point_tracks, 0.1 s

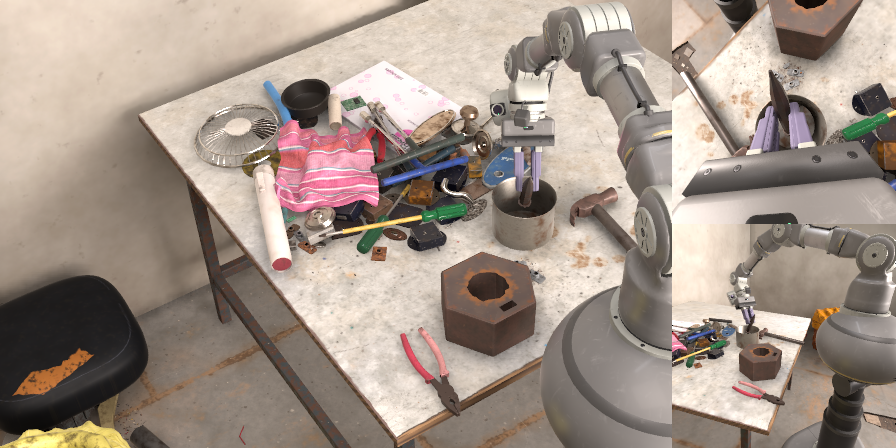R 358 -75 1918, 3 98 19, -99 1 11, 19. Camera 2104, -8 -74 -67
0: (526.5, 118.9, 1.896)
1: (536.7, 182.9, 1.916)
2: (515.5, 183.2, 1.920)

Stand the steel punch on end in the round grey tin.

0: (525.5, 140.9, 1.927)
1: (530.5, 203.7, 1.948)
2: (519.8, 203.8, 1.950)
